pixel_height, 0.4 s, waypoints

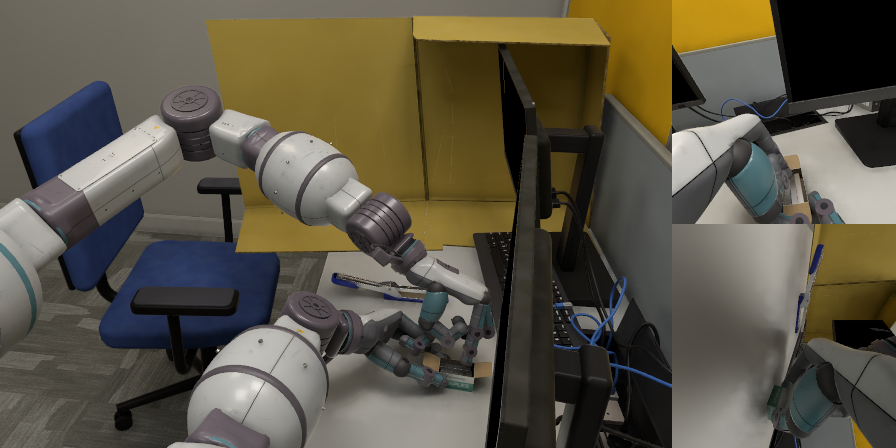R 168 645 748, 86 46 -22, 25 1 97, 18, tips 22 32 153, 23 85 155, 9 56 78. L 211 626 753, 12 92 -38, -99 15 4, 0, tips 30 -55 100, 26 -59 153, 8 -54 93. Camera 671, 0 46 89, 100 -1 0

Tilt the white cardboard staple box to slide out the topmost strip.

R436365027500500500484t501507499i501494499m500500500 L468356043t500500500i500498500m501500500
